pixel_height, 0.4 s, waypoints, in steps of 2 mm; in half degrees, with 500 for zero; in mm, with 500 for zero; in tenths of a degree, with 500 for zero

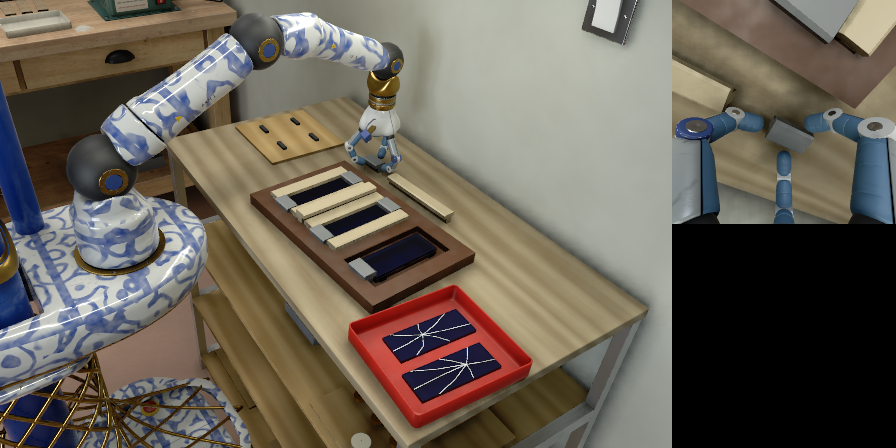R 117 737 1237, -1 100 0, -59 -1 80, 50, tips 0 -33 134, 28 16 134, -29 16 134. Base. Camera 1592, 2 59 80, 100 -3 0

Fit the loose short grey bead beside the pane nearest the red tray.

R375163428500500500478t500512499i490494499m510495499
